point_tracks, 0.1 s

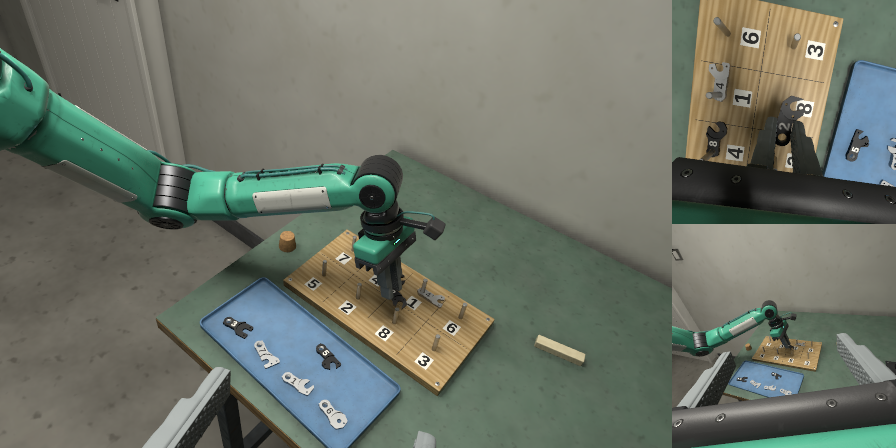R -13 111 287, 30 -41 86, 95 23 -22, 110. L 97 111 916, 16 83 53, -64 49 -59, 16. Camera 1617, 6 -73 -68
0: (196.4, 680.8, 0.183)
1: (205.4, 390.4, 0.301)
2: (428.1, 464.7, 0.272)
10: (382.7, 229.9, 0.852)
11: (384.2, 292.4, 0.905)
12: (396.2, 280.8, 0.926)

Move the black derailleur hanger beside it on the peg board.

0: (194.8, 679.0, 0.183)
1: (204.7, 389.5, 0.301)
2: (427.1, 463.8, 0.272)
10: (361.1, 219.0, 0.875)
11: (367.3, 278.7, 0.931)
12: (374.1, 272.5, 0.943)
